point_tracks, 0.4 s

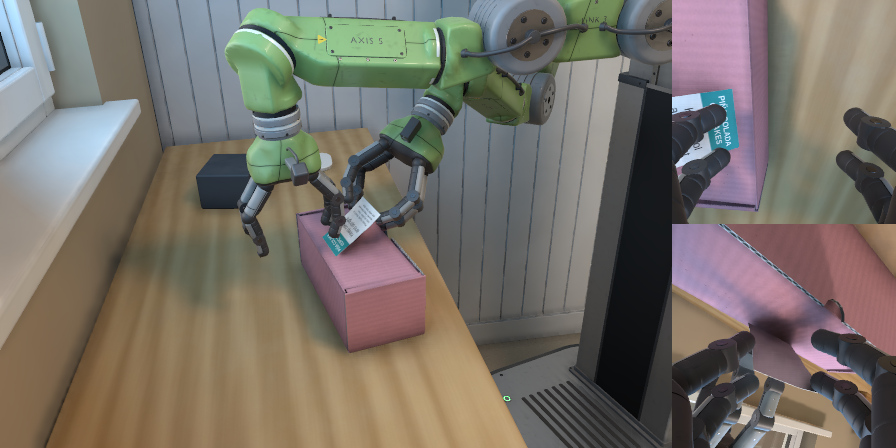R 48 -22 876, -57 82 -8, 79 51 -35, 40, tips 18 -28 147, 18 28 146, -18 28 147, -18 -28 147. L -56 11 842, 10 86 51, -94 25 -22, 85, tips 18 51 146, 18 -50 147, -18 -50 146, -18 50 146. Base. Camera 1326, -6 -88 -46
0: (414.3, 140.2, 0.886)
1: (351.6, 197.3, 0.887)
2: (385.0, 218.0, 0.866)
3: (0.018, -0.028, 0.147)
4: (0.018, 0.028, 0.146)
5: (-0.018, 0.028, 0.147)
6: (-0.018, -0.028, 0.147)
10: (281.4, 151.7, 0.781)
11: (257.6, 240.4, 0.830)
12: (330.0, 221.6, 0.853)
13: (0.018, 0.051, 0.146)
14: (0.018, -0.050, 0.147)
15: (-0.018, -0.050, 0.146)
16: (-0.018, 0.050, 0.146)
base: (0.000, 0.000, 0.000)

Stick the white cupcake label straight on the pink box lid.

0: (411.4, 143.3, 0.887)
1: (348.9, 200.2, 0.888)
2: (382.1, 221.0, 0.868)
4: (0.018, 0.027, 0.146)
5: (-0.018, 0.027, 0.146)
6: (-0.018, -0.028, 0.146)
10: (284.5, 165.3, 0.791)
11: (261.5, 253.4, 0.838)
12: (333.3, 234.2, 0.861)
13: (0.018, 0.050, 0.146)
16: (-0.018, 0.051, 0.146)
